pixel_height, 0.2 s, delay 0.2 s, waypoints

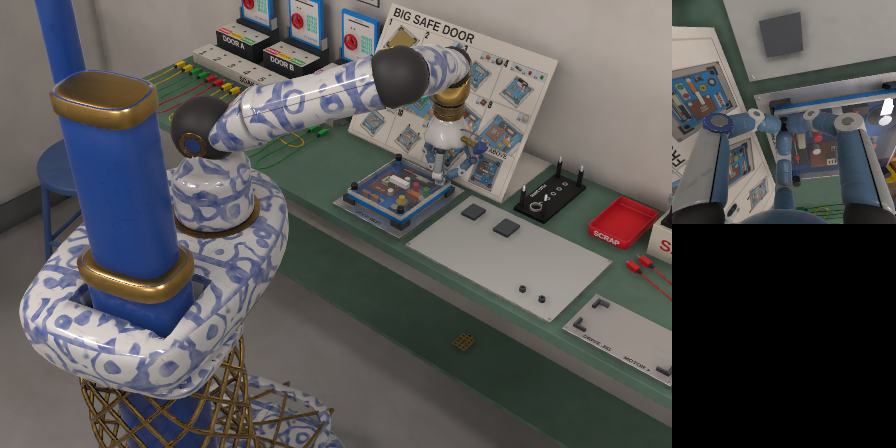R 203 1021 1468, 0 100 -1, -99 0 -13, 9, tips 0 -12 132, 11 6 132, -11 6 132. Base. Camera 1061, -1 61 79, 100 2 0

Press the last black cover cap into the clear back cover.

R443169063500500500521t500487501i511507501m488507501 B500500500
